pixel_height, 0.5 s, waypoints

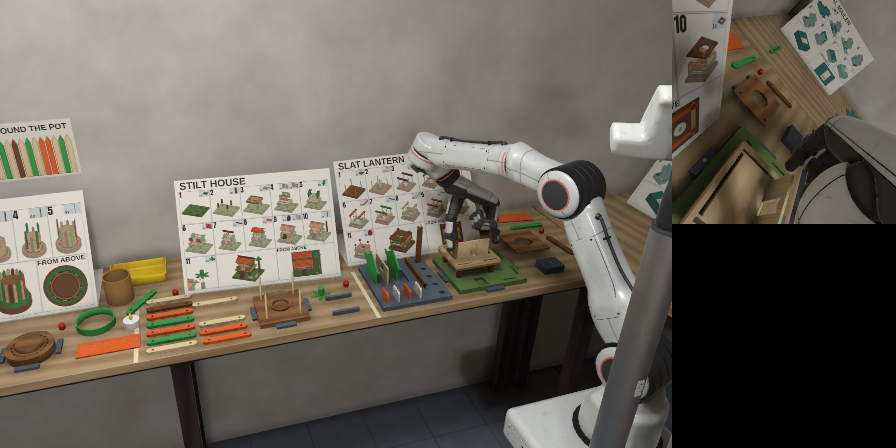R 369 767 1359, 7 96 -25, 96 0 29, 76, tips 21 0 177, 21 133 178, 9 62 102, -14 58 90, -31 56 80. Base. Camera 871, 0 46 89, 100 1 0

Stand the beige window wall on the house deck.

R470231137501489500499t500501500i500500500m500500503r500499504l501500503 B500500500
